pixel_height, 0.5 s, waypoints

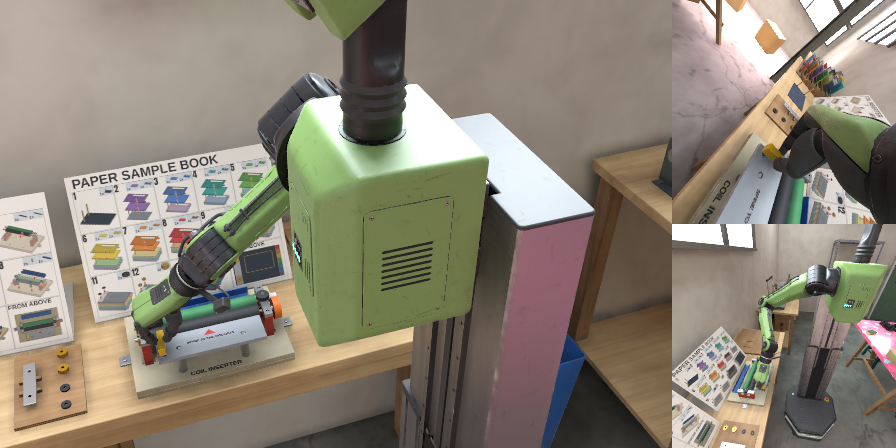R -329 945 973, -11 96 24, -94 -2 -33, 0, tips 16 36 124, 16 58 126, 6 45 63, -10 43 57. Base. Camera 1052, -1 58 81, 100 1 0

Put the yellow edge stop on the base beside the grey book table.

R159336107501497500499t501508497i501491497m500500501r500501500 B500500500
